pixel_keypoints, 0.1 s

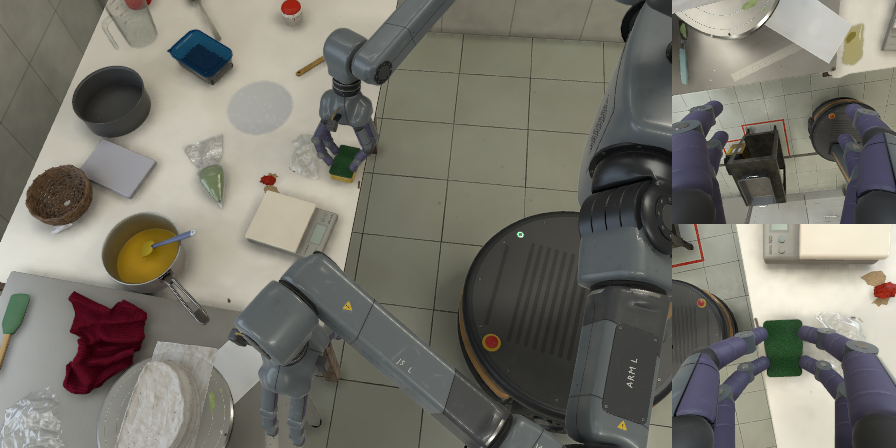R 20 -154 1494, -1 72 70, -94 -25 24, 38, tips 22 -30 176, 22 27 175, -22 30 176, -22 -30 176. L -48 245 1033, 10 47 88, 34 -85 41, 151, tips 22 88 176, 22 -88 176, -22 -88 176, -22 88 176. Camera 1952, -10 -47 -88

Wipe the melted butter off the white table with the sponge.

R509333499517401500497394499t500501500i500502500m500499500r500501500 L457697500
